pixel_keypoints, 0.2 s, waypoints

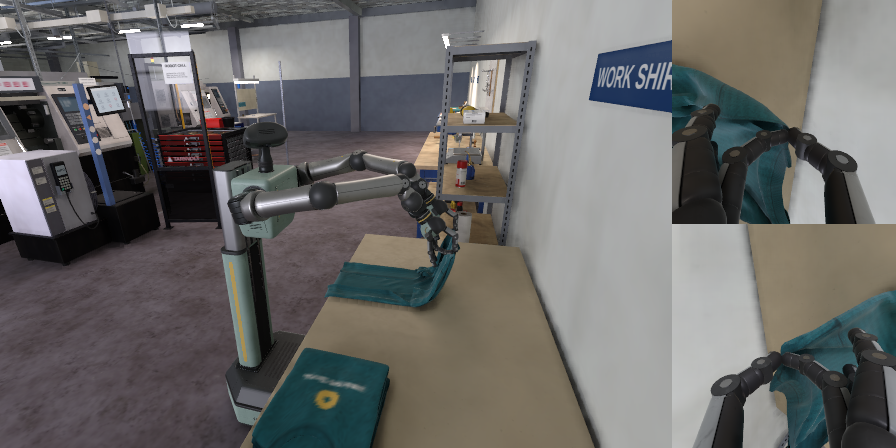R 423 96 1299, 65 76 8, -70 54 46, 0, tips 0 -11 144, 23 78 145, 0 5 143, -23 78 145. L 490 23 1495, 64 76 9, 71 -54 -45, 0, tips 0 11 144, 23 -78 145, 0 -1 141, -23 -86 142. Base. Camera 822, -3 -93 -36

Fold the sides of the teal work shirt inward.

R588500505609535505606539505t500527484i500500500m500467475 L592474504612504505608507505t500472483i500500499m500530479 B522500500
